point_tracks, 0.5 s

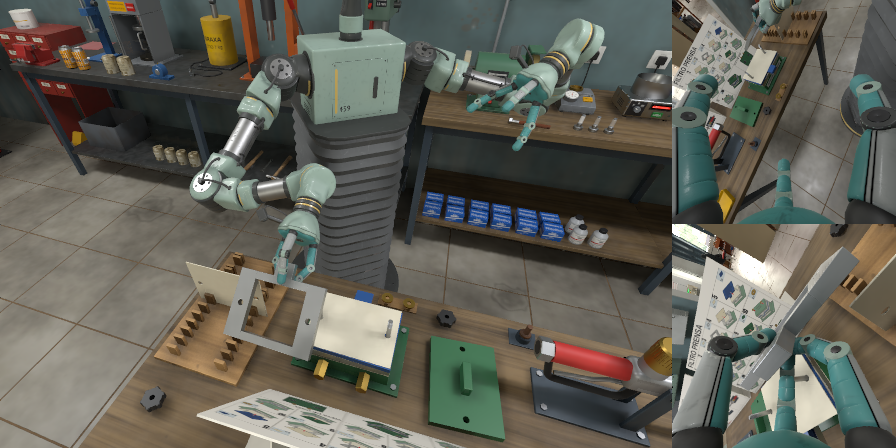R -107 115 718, -26 90 -35, 13 39 91, 10, tips 0 -18 147, 4 9 142, -6 8 142. L 378 -241 801, -70 71 11, -48 -58 66, 142, tips 0 82 147, 71 -41 147, -71 -41 147. Base. Camera 747, 0 -75 -66
0: (300.6, 226.3, 0.760)
1: (281.8, 276.6, 0.704)
2: (285.6, 280.1, 0.731)
3: (0.000, -0.018, 0.147)
4: (0.004, 0.009, 0.142)
5: (-0.006, 0.008, 0.142)
10: (537.0, 80.3, 0.787)
11: (471.7, 106.9, 0.854)
12: (527.2, 133.6, 0.747)
13: (0.000, 0.082, 0.147)
14: (0.071, -0.041, 0.147)
15: (-0.071, -0.041, 0.147)
base: (0.000, 0.000, 0.000)

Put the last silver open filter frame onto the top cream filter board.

0: (362.8, 237.7, 0.814)
1: (349.1, 271.8, 0.721)
2: (348.8, 278.0, 0.734)
3: (0.000, 0.005, 0.134)
4: (-0.010, -0.005, 0.129)
5: (0.009, -0.005, 0.129)
10: (537.2, 80.3, 0.787)
11: (472.0, 106.8, 0.854)
12: (527.4, 133.4, 0.747)
